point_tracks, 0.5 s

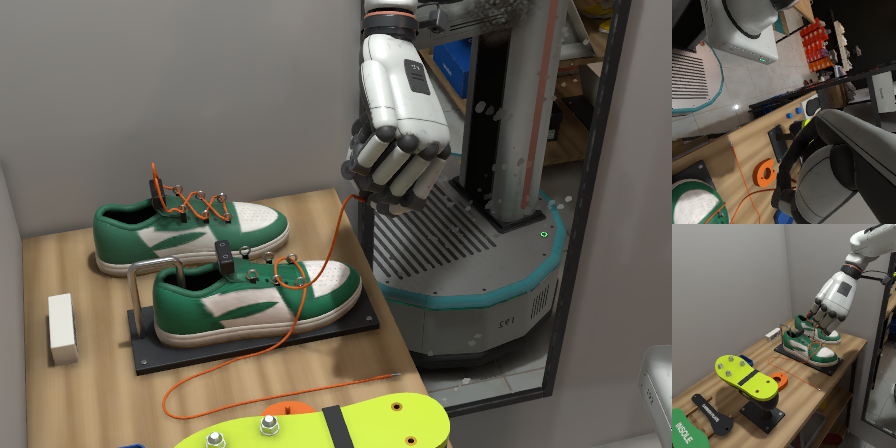R 34 -22 1139, -46 79 40, 55 61 -57, 0, tips 24 57 155, 27 73 157, 9 64 89, -14 61 80, -31 59 72. Base. Camera 918, 0 -78 -62
0: (414.2, 119.3, 1.091)
1: (359.2, 199.3, 1.144)
2: (368.8, 209.4, 1.133)
3: (0.024, 0.057, 0.155)
4: (0.027, 0.073, 0.157)
5: (0.009, 0.064, 0.089)
6: (-0.014, 0.061, 0.080)
7: (-0.031, 0.059, 0.072)
base: (0.000, 0.000, 0.000)

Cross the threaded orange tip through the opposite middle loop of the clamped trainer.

0: (401.1, 169.2, 1.129)
1: (349.0, 242.2, 1.187)
2: (363.1, 250.2, 1.187)
3: (0.026, 0.067, 0.149)
4: (0.029, 0.064, 0.151)
6: (-0.015, 0.061, 0.080)
7: (-0.030, 0.059, 0.073)
